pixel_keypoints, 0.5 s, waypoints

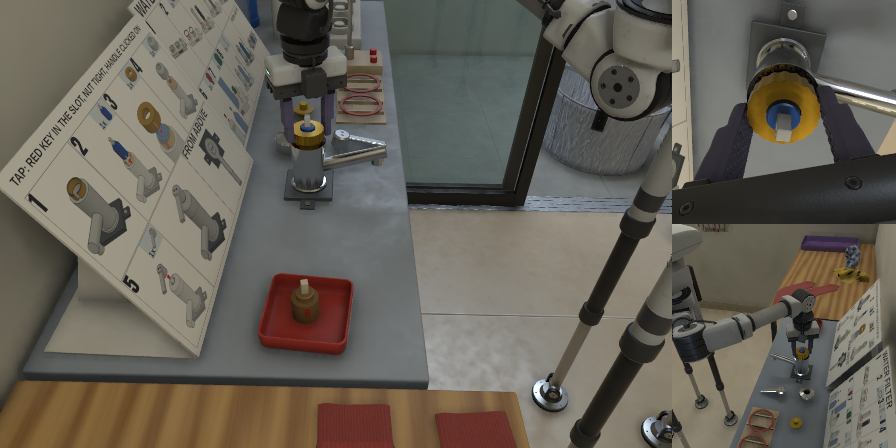R -44 -147 872, 0 76 65, 93 -24 28, 50. Camera 575, 1 -75 -66

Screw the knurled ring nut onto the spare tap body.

R469251499447368496494351503
